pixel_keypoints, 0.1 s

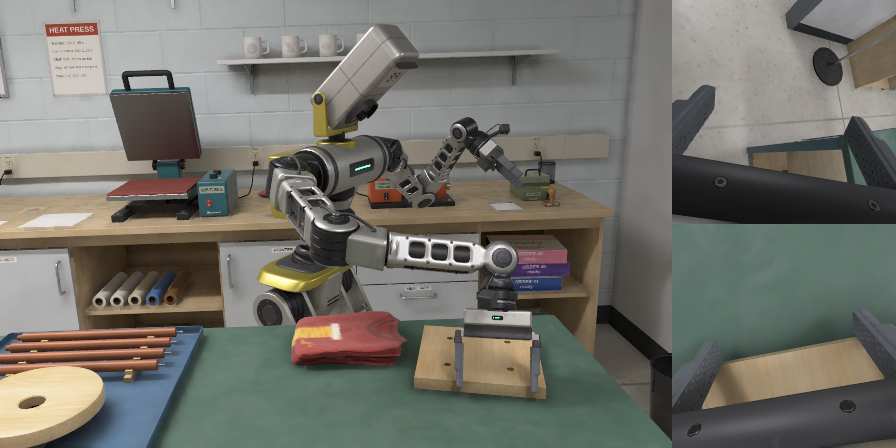R 271 267 1019, -6 98 -20, -98 -1 22, 110. L 500 -125 1665, 64 70 -33, -30 -17 -94, 110. Base. Camera 553, -3 -97 -25

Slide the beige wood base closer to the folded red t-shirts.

R657616542698719553621717535 L648389500 B500500500
